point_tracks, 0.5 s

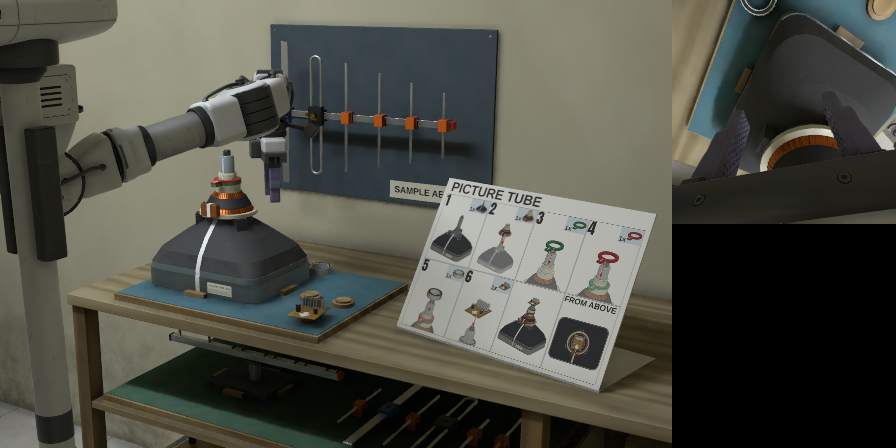R -133 -65 1997, 0 97 24, 21 23 -95, 66. Camera 632, 0 -97 -25
0: (270.2, 135.1, 1.969)
1: (268.5, 187.9, 2.038)
2: (274.5, 196.2, 1.956)

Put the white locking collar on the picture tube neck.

0: (307.5, 178.3, 2.019)
1: (305.5, 228.5, 2.089)
2: (311.4, 238.0, 2.006)
